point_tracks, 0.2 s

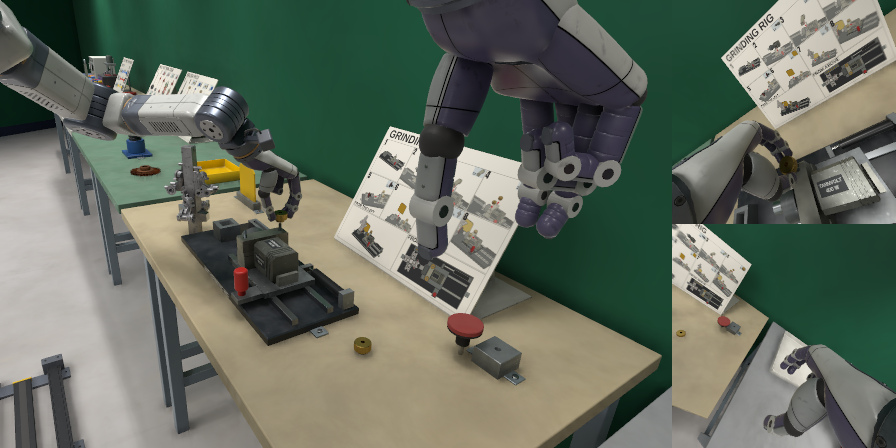R 92 -1 272, -3 92 38, 87 -16 46, 71, tips 15 4 124, 23 90 126, 6 90 125, -10 41 66, -22 39 59. L -110 -23 900, -4 92 38, -74 24 -63, 20, tips 15 -29 124, 24 -64 125, 6 -63 125, -10 -42 56, -22 -42 51. Base. Camera 466, 4 -92 -38
0: (530.0, -4.7, 0.226)
1: (430.5, 233.7, 0.251)
2: (541.2, 209.7, 0.293)
3: (0.015, 0.004, 0.124)
4: (0.023, 0.090, 0.126)
5: (0.006, 0.090, 0.125)
6: (-0.010, 0.041, 0.066)
7: (-0.022, 0.039, 0.059)
10: (277.9, 151.2, 0.854)
11: (270.2, 213.7, 0.887)
12: (286.9, 209.2, 0.912)
13: (0.015, -0.029, 0.124)
14: (0.024, -0.064, 0.125)
15: (0.006, -0.063, 0.125)
16: (-0.010, -0.042, 0.056)
17: (-0.022, -0.042, 0.051)
base: (0.000, 0.000, 0.000)

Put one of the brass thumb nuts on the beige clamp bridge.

0: (529.9, -4.8, 0.226)
1: (430.3, 233.8, 0.251)
2: (541.3, 209.7, 0.293)
4: (0.023, 0.089, 0.126)
5: (0.006, 0.089, 0.125)
6: (-0.010, 0.041, 0.065)
7: (-0.021, 0.039, 0.059)
10: (277.9, 153.7, 0.855)
11: (273.4, 215.0, 0.894)
12: (283.8, 212.2, 0.909)
13: (0.016, -0.040, 0.121)
14: (0.023, -0.058, 0.123)
15: (0.006, -0.058, 0.123)
16: (-0.010, -0.043, 0.056)
17: (-0.021, -0.042, 0.051)
